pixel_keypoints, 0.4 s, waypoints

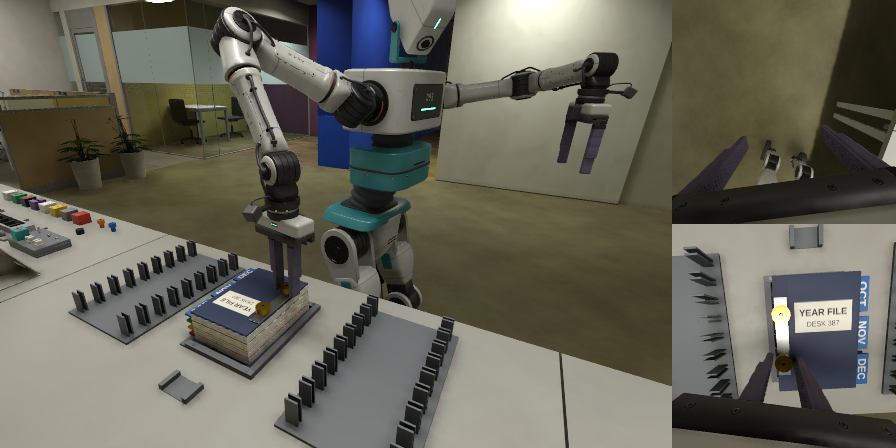R -107 135 760, -1 93 37, -76 -25 60, 38. L 683 -173 1009, -1 93 38, -14 37 -92, 128. Base. Camera 512, 1 -93 -38

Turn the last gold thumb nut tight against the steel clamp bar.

R448516500457598504442586497 L746345500 B500500500
